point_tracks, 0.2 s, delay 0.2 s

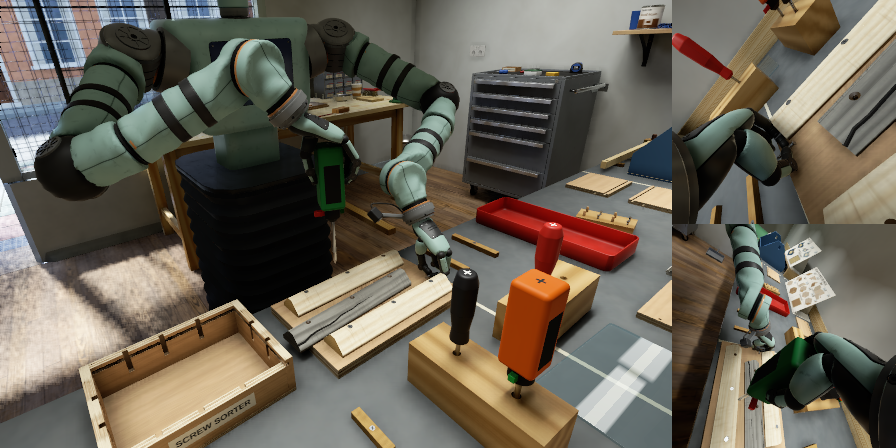R -11 -78 649, 5 86 51, 100 -6 0, 37, tips 9 16 104, 17 64 105, 3 67 105. L 189 106 775, 4 90 43, -61 -32 72, 0, tips 15 -33 90, 16 -45 91, 5 -37 56. Base. Camera 1251, -5 -90 -43
0: (323.3, 102.3, 0.588)
1: (311.1, 176.9, 0.649)
2: (345.5, 174.8, 0.649)
3: (0.009, 0.016, 0.104)
4: (0.017, 0.064, 0.105)
5: (0.003, 0.067, 0.105)
10: (434.7, 221.6, 0.723)
11: (426.8, 274.4, 0.782)
12: (434.8, 278.6, 0.768)
13: (0.015, -0.033, 0.090)
14: (0.016, -0.045, 0.091)
15: (0.005, -0.037, 0.056)
base: (0.000, 0.000, 0.000)

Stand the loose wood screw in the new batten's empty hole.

0: (323.3, 101.6, 0.587)
1: (315.6, 176.1, 0.649)
2: (341.0, 174.5, 0.649)
3: (0.011, 0.040, 0.097)
4: (0.017, 0.047, 0.102)
5: (0.003, 0.058, 0.103)
10: (435.0, 218.9, 0.721)
11: (427.1, 272.0, 0.780)
12: (435.1, 276.1, 0.766)
13: (0.015, -0.036, 0.089)
14: (0.017, -0.041, 0.090)
15: (0.005, -0.037, 0.055)
